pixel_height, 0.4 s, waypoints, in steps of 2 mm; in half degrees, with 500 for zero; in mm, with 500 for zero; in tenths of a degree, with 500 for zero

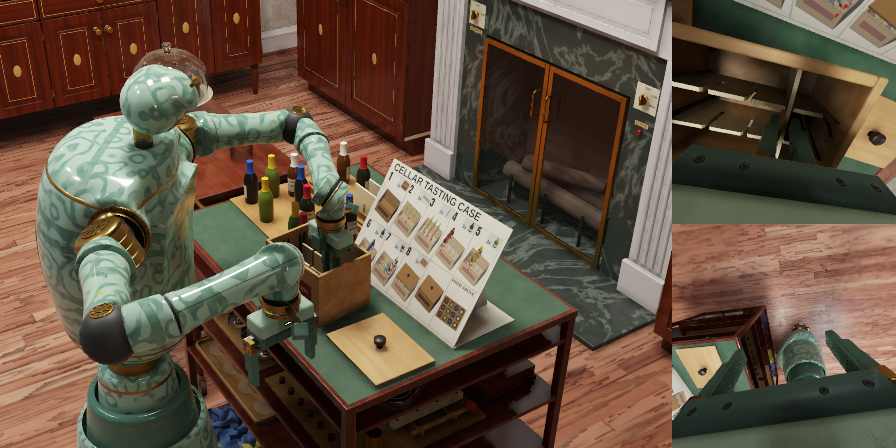R -94 1032 1241, 0 100 0, -78 0 -62, 110. L -12 1192 1774, 0 100 0, 63 0 -77, 16. Base. Camera 2072, 0 51 86, 100 0 0

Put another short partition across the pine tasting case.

R281363520 L331238480500505500500
